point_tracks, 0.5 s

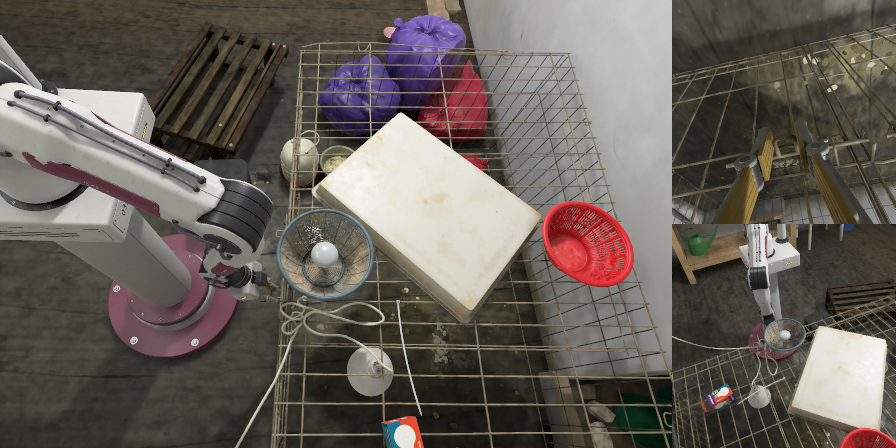R -191 208 1129, 32 41 85, 1 -90 43, 25. Camera 1510, 8 -43 -90
0: (250.5, 281.6, 1.027)
1: (270.4, 300.2, 1.119)
2: (271.7, 285.3, 1.139)

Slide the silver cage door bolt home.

0: (251.4, 276.0, 1.033)
1: (271.4, 294.1, 1.126)
2: (272.5, 281.2, 1.143)
